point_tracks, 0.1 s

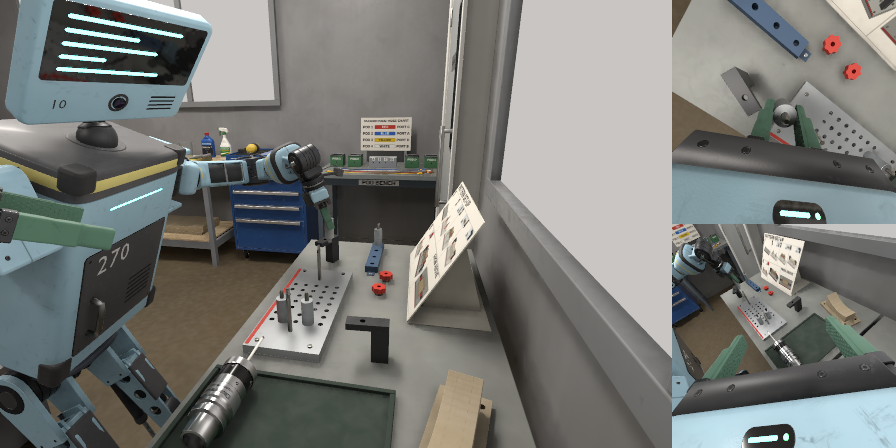R -267 1 387, 64 20 74, 71 20 -67, 110. L -21 -1 1108, 33 87 36, 20 30 -93, 27. Base. Camera 508, -2 -95 -32
0: (-89.5, 194.9, 0.298)
1: (67.3, 212.5, 0.430)
2: (98.8, 237.6, 0.343)
10: (314.3, 186.4, 1.065)
11: (329.6, 225.0, 1.086)
12: (326.8, 220.3, 1.130)
base: (0.000, 0.000, 0.000)

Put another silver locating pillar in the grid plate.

0: (-89.6, 195.2, 0.298)
1: (67.3, 212.7, 0.430)
2: (98.8, 237.9, 0.343)
10: (299.7, 186.2, 1.031)
11: (315.0, 224.8, 1.064)
12: (314.0, 222.7, 1.082)
